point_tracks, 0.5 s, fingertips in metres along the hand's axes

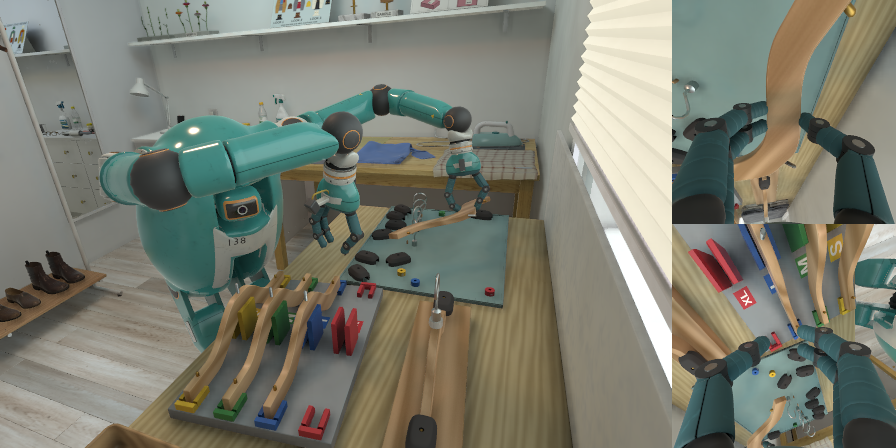R -1 38 831, -5 83 55, -78 -37 50, 30, tips 0 -24 146, 12 22 147, -12 23 147. L 364 -49 1123, 17 97 15, 93 -10 -36, 31, tips 0 24 144, 12 -24 146, -12 -24 147. Base. Camera 563, -7 -91 -40
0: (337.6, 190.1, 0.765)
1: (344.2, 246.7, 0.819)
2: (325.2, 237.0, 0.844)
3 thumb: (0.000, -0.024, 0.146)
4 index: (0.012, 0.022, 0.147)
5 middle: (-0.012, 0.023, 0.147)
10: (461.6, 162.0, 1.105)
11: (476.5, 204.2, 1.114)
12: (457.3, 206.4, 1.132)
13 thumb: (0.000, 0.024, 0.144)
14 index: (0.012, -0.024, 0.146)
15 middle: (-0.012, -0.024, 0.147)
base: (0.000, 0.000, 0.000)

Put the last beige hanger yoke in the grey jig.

0: (360.8, 166.3, 0.804)
1: (363.1, 219.6, 0.867)
2: (349.6, 207.1, 0.897)
10: (440.9, 156.3, 1.114)
11: (456.9, 197.0, 1.088)
12: (443.9, 200.4, 1.108)
13 thumb: (0.000, -0.014, 0.123)
14 index: (0.012, 0.008, 0.132)
15 middle: (-0.012, 0.009, 0.132)
